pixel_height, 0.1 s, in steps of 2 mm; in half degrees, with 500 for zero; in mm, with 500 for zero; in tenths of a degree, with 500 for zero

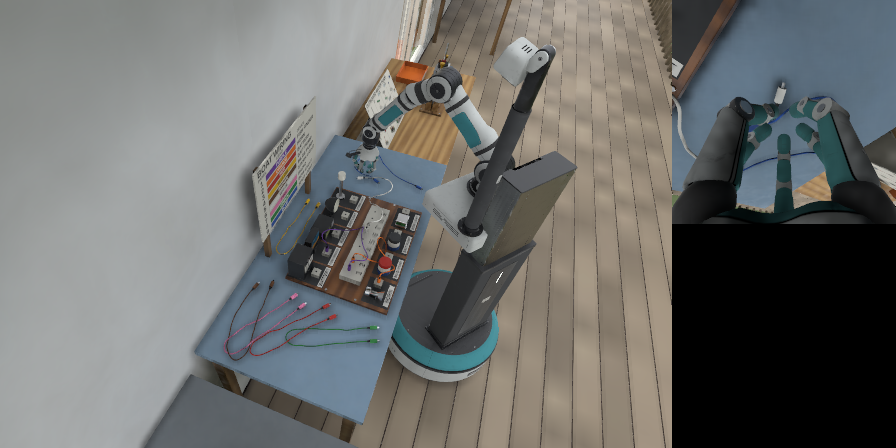R 191 1322 1511, -4 99 13, 51 -9 85, 32, tips 0 -23 147, 23 -8 147, 14 19 147, -14 20 147, -23 -8 147. Base. Camera 2196, 3 76 65, 100 -4 0

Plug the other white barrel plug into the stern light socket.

R366166437515487512484t500508496i488504494m492489494r507490494l512504494 B500500500
